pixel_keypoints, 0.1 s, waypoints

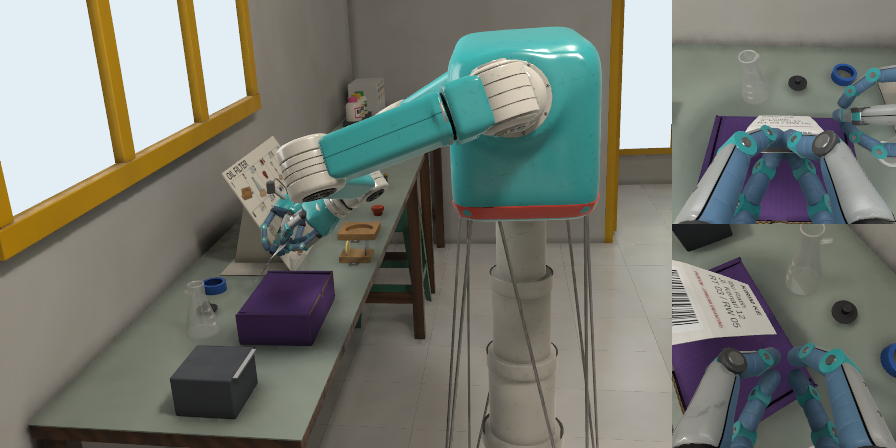R -136 53 1643, -39 89 -25, -15 21 97, 14, tips 0 -13 123, 14 0 123, 0 14 123, -14 0 123. L -101 36 1542, -75 57 35, -32 -77 55, 0, tips 0 6 123, 7 0 123, 0 -7 121, -8 0 122. Base. Camera 685, -8 -95 -31

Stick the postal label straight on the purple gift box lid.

R460463500439531498437536502i500500500m500500500r500500500 L495475499450521498452528500t500493496i489500494m501507496r507501496 B500500500
